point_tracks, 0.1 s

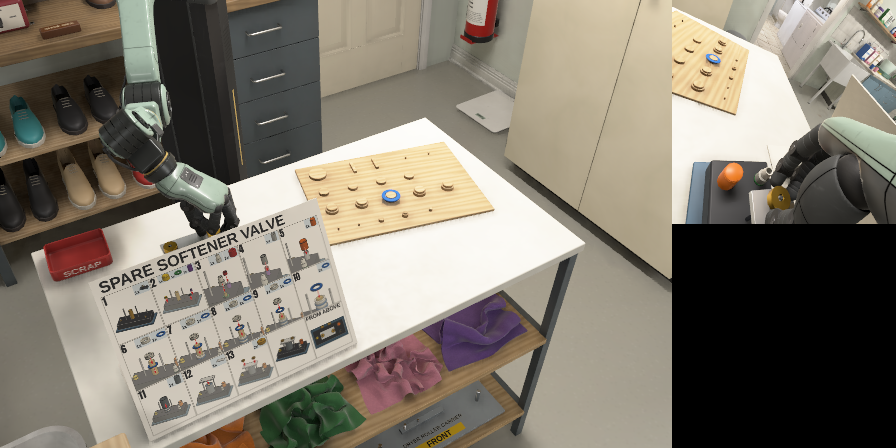R -250 11 1338, 0 75 66, 99 10 -11, 22, tips 19 36 149, 32 79 151, 7 76 150, -13 51 68. Base. Camera 1042, -1 -75 -66
0: (202.4, 181.1, 1.259)
1: (200.4, 227.4, 1.340)
2: (220.6, 229.4, 1.336)
3: (0.019, 0.036, 0.149)
4: (0.032, 0.079, 0.151)
5: (0.007, 0.076, 0.150)
6: (-0.013, 0.051, 0.068)
base: (0.000, 0.000, 0.000)

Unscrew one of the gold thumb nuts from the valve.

0: (202.3, 182.3, 1.261)
1: (200.0, 225.1, 1.350)
2: (221.2, 233.8, 1.331)
3: (0.020, 0.028, 0.149)
4: (0.031, 0.085, 0.150)
5: (0.007, 0.082, 0.149)
6: (-0.013, 0.050, 0.072)
